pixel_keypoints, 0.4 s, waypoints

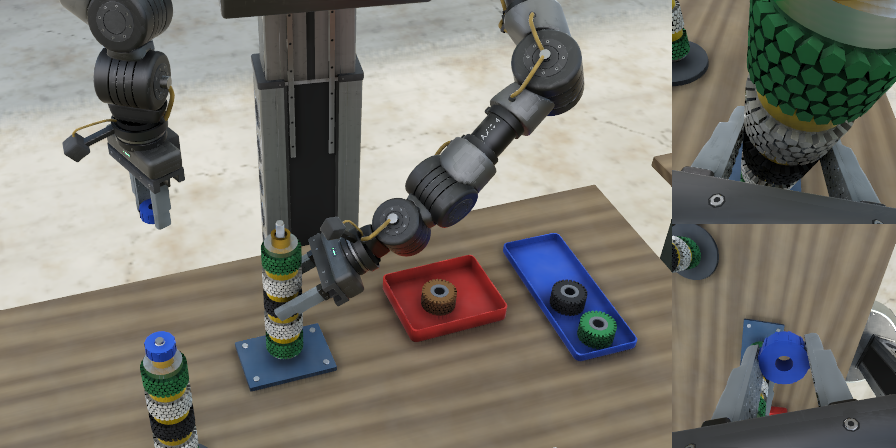R -246 -18 1276, -1 76 65, -65 -49 58, 35. L -82 107 1411, -85 49 17, -21 -63 75, 56. Camera 1890, 1 -76 -64

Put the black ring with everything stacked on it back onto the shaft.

R307370500327491502309466498 L513548501439574506450640496
